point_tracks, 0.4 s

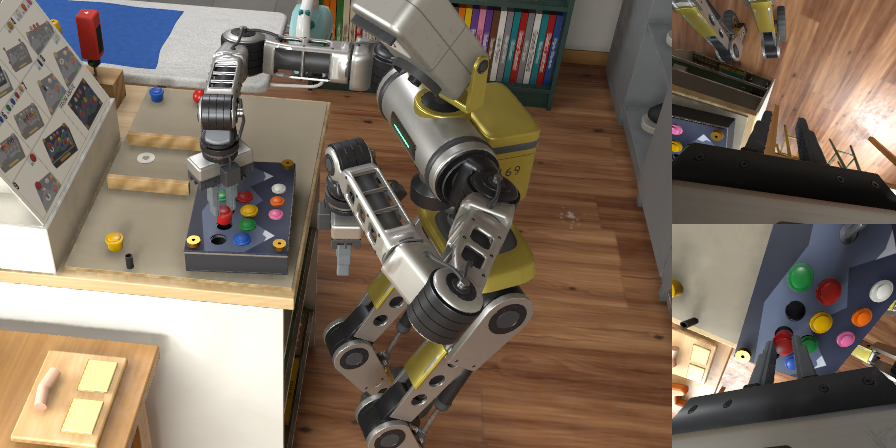R -211 -34 1723, -4 76 65, 81 -35 46, 23. L 12 60 1556, -4 76 65, 2 65 -76, 34. Base. Camera 2071, 4 -76 -65
0: (219.2, 152.6, 1.645)
1: (211.9, 208.7, 1.713)
2: (232.1, 200.7, 1.733)
10: (345.2, 203.4, 1.478)
11: (342.4, 269.6, 1.535)
12: (341.6, 247.7, 1.576)
base: (0.000, 0.000, 0.000)

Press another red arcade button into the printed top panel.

0: (220.0, 166.2, 1.665)
1: (215.4, 220.1, 1.735)
2: (230.1, 214.1, 1.750)
10: (345.1, 203.4, 1.478)
11: (342.3, 269.6, 1.535)
12: (341.5, 247.7, 1.576)
